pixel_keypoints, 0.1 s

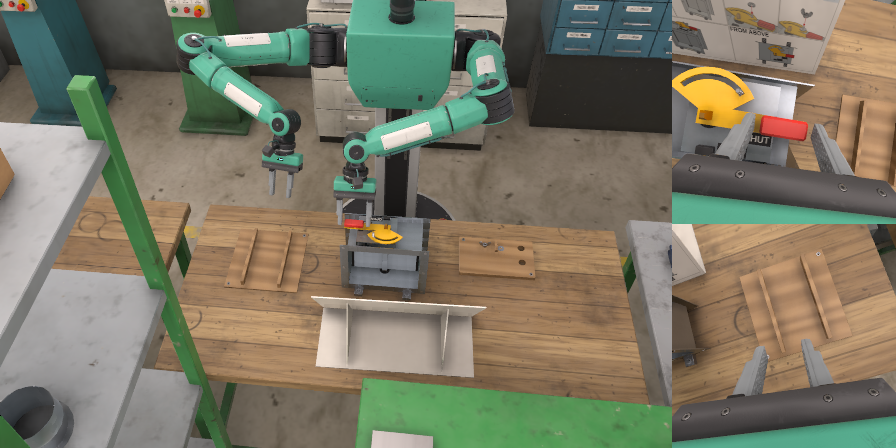R -164 -94 1950, -10 93 35, -96 -17 20, 40. L 50 -9 1821, -1 92 39, -99 -7 12, 66. Base. Camera 1579, -4 -67 -75

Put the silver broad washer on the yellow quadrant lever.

R447392500 L519425498503485498534488498 B500500500
